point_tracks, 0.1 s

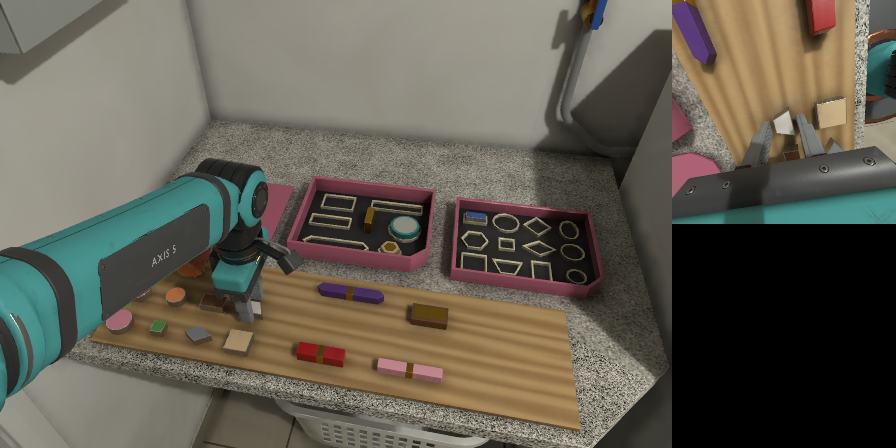R -134 126 826, 2 74 68, -22 66 -72, 35. Camera 678, -2 -74 -68
0: (239.5, 249.2, 0.745)
1: (256.2, 289.5, 0.845)
2: (244.4, 316.5, 0.806)

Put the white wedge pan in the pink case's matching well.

0: (239.9, 250.2, 0.747)
1: (256.5, 290.2, 0.848)
2: (244.8, 317.2, 0.808)
